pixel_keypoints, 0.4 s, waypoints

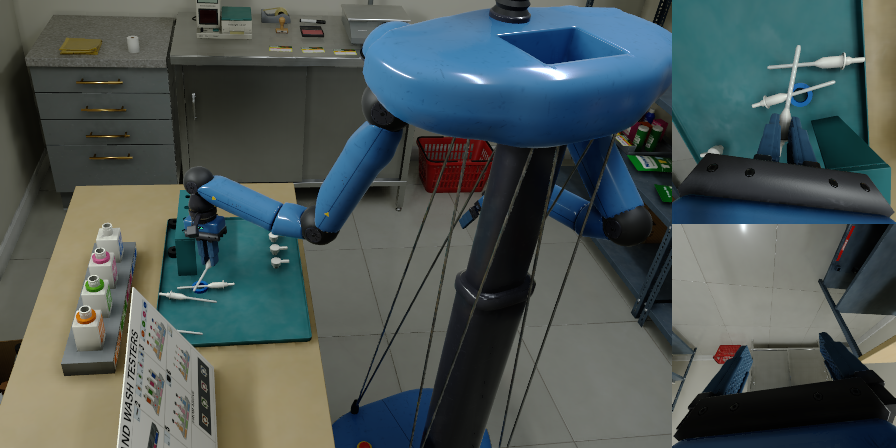R 407 -14 1845, -28 41 87, -90 20 -38, 94. L -330 92 1690, 3 88 48, -95 -12 28, 15. Base. Camera 1160, 7 -81 -58

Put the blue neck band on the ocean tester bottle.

R662464500 L389462557388520550394522554 B500500500
